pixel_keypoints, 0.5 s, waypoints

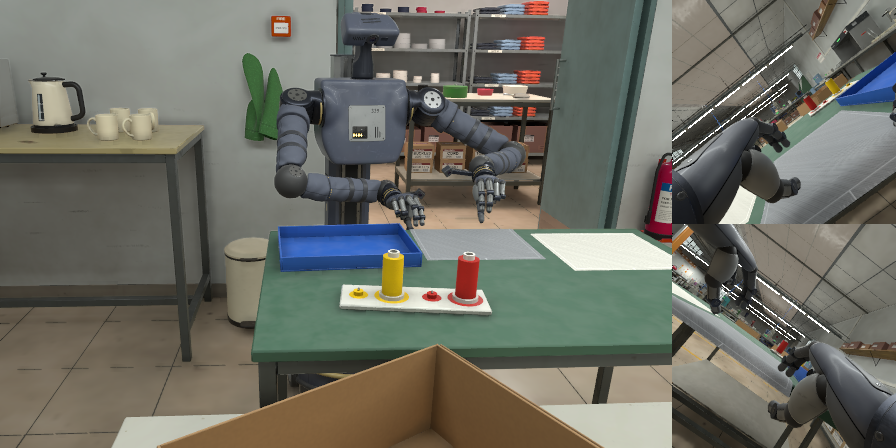R 217 10 1500, 17 85 -51, 16 -53 -83, 45, tips 15 17 124, 24 77 125, 6 77 125, -10 41 66, -21 39 60. L 388 -30 1443, -9 91 -39, 7 40 91, 47, tips 15 -16 125, 24 -77 125, 6 -77 125, -10 -41 66, -21 -39 60. Base. Camera 465, 1 -95 -31

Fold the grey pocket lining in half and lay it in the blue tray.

R569452499575512497581496502t500501500i500500500r500500500l500500500 L656438552657499540661483549t501500500i500500500m500500500r500500500l501500499 B500500500
